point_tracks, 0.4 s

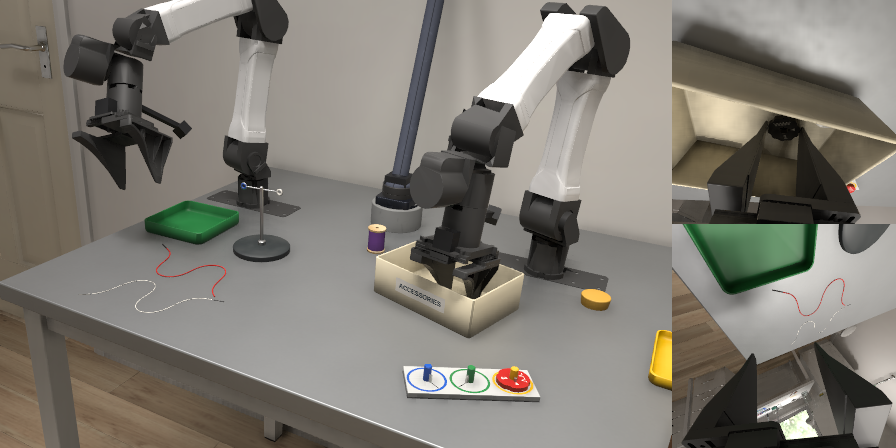R -332 -75 1063, 3 98 -20, 90 -11 -42, 75. L 188 107 939, -15 96 24, 75 27 -60, 41. Camera 1257, 4 -93 -37
0: (141.6, 112.1, 1.088)
1: (117.9, 182.6, 1.083)
2: (161.2, 174.8, 1.044)
10: (477.0, 217.7, 0.910)
11: (478.5, 301.8, 0.920)
12: (442.7, 287.8, 0.957)

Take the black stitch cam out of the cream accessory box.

10: (477.5, 216.5, 0.909)
11: (477.5, 299.7, 0.922)
12: (445.6, 287.4, 0.955)
